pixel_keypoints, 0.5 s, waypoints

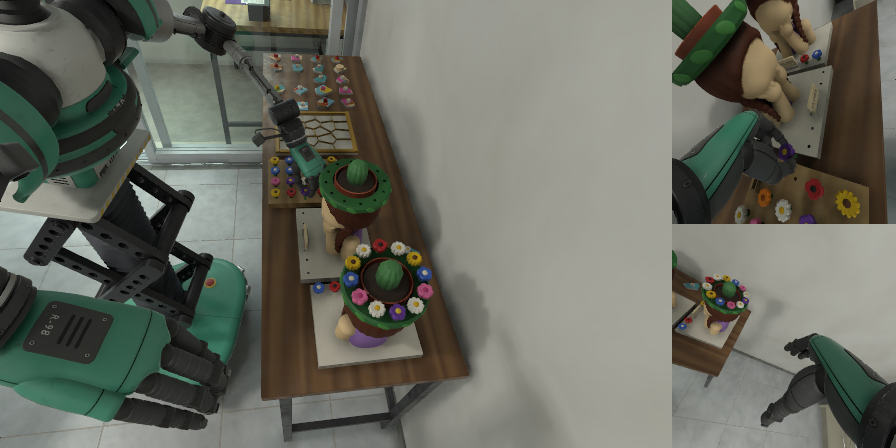R -171 136 333, -10 63 77, 99 11 4, 96, tips 15 -12 123, 21 106 124, 4 106 125, -13 107 122, -28 104 102. L -87 -95 1005, -11 63 77, -73 -58 37, 11, tips 15 -29 124, 15 -65 125, 6 -44 67, -10 -40 60, -21 -39 54. Base. Camera 814, 10 -63 -77

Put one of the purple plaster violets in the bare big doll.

R266632500 L468418496464463494469468498t501487497i502513496m500499495r500498497l500498497 B500500500
